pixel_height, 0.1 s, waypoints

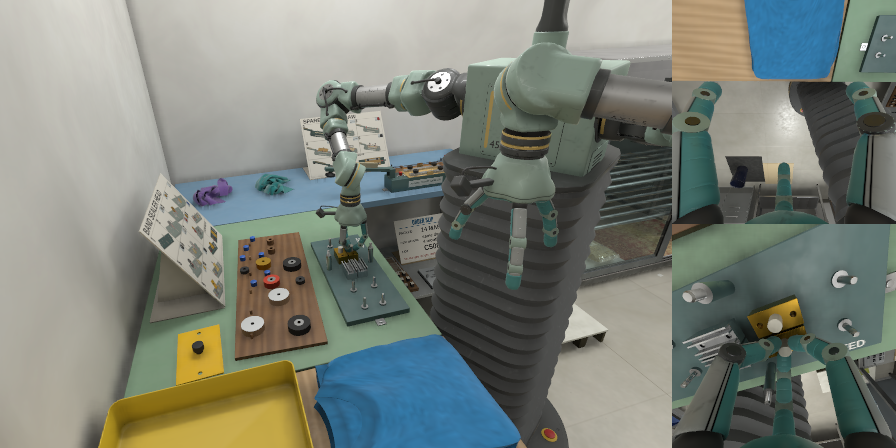R 21 616 1041, -1 100 3, 56 -1 83, 9, tips 0 -12 146, 12 7 146, -11 6 146. L 244 314 508, 0 100 0, -72 0 69, 142, tips 0 82 147, 71 -41 147, -71 -41 147. Base. Camera 674, -2 46 89, 100 4 0

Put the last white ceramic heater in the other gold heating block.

R350245058500500499491t500508496i489493494m511493494 L504247360500500500500 B500500501
